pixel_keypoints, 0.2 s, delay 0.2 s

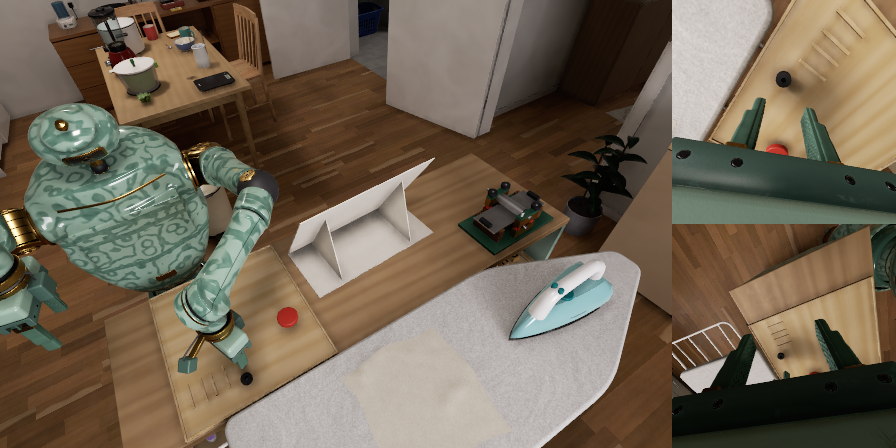R -492 175 655, 6 70 72, -35 -66 67, 68. L -217 279 798, 6 69 72, -80 -40 45, 42. Base. Camera 889, -6 -69 -72

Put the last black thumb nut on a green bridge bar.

R173588500 L389675550393702542414722548
